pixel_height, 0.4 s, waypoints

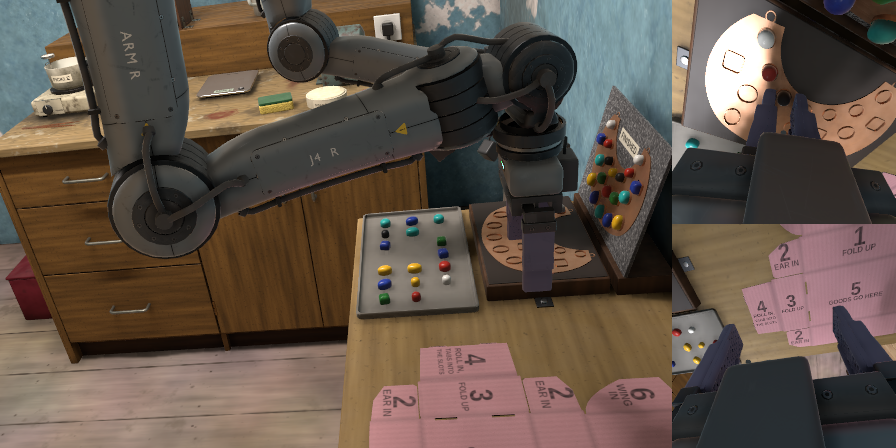R 157 408 630, 0 100 0, -7 0 -100, 94. L 257 551 971, 0 100 0, 19 0 -98, 18. Base. Camera 609, -6 48 88, 99 13 0

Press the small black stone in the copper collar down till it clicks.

R527251201 L537209060500500500482
